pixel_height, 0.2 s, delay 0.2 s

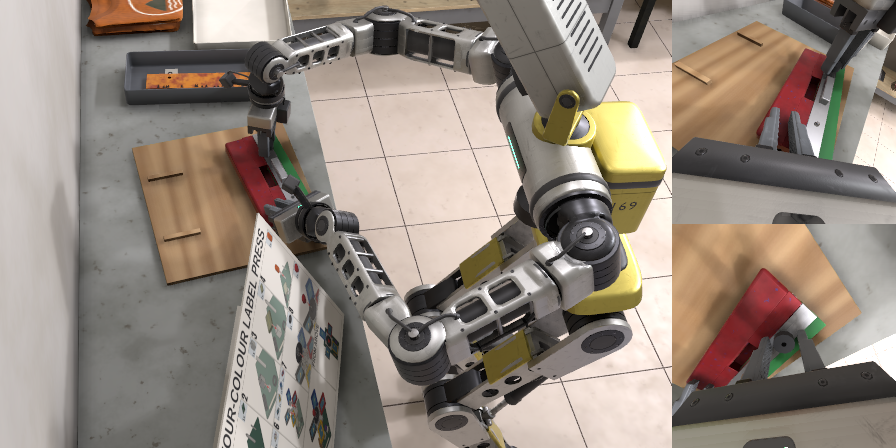R -76 1262 1267, 0 100 0, 21 0 98, 36. L -52 1265 1098, -54 52 66, 77 0 63, 14. Base. Camera 1314, 4 77 64, 100 -5 0

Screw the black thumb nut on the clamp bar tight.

R265142051500399500500 L274210039498500498500 B500500500
